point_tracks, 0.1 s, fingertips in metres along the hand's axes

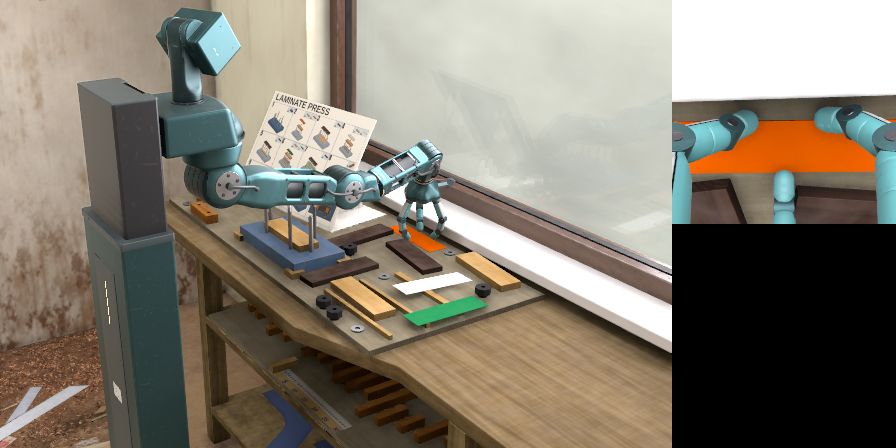R 226 20 2368, 1 93 37, 0 37 -93, 58, tips 0 -32 152, 31 18 152, -37 22 152. Base. Camera 926, 0 -93 -37
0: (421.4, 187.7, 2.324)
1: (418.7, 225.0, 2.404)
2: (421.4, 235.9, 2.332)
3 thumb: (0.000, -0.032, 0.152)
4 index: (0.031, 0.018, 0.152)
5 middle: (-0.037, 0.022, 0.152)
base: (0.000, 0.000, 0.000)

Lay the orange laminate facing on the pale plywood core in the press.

0: (421.3, 189.4, 2.325)
1: (419.0, 227.6, 2.398)
2: (421.1, 236.5, 2.339)
3 thumb: (0.000, -0.029, 0.151)
4 index: (0.025, 0.014, 0.151)
5 middle: (-0.027, 0.015, 0.150)
